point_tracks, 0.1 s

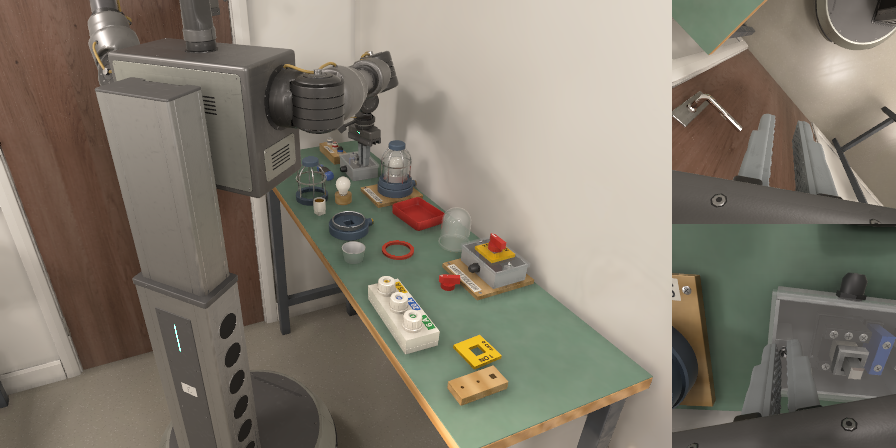R 94 -209 1701, 2 86 50, -62 -38 68, 7. L -385 -532 1502, 2 87 50, -50 44 -74, 17. Base. Camera 1585, -2 -87 -50
0: (363.4, 125.7, 1.641)
1: (365.9, 161.5, 1.692)
2: (360.5, 159.0, 1.711)
10: (197.9, -1.8, 1.441)
11: (199.8, 43.6, 1.488)
12: (208.5, 41.3, 1.515)
base: (0.000, 0.000, 0.000)

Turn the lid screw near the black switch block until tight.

0: (363.7, 126.9, 1.644)
1: (364.1, 162.5, 1.695)
2: (362.9, 160.2, 1.712)
10: (198.4, -1.8, 1.443)
11: (200.2, 43.5, 1.489)
12: (208.9, 41.3, 1.517)
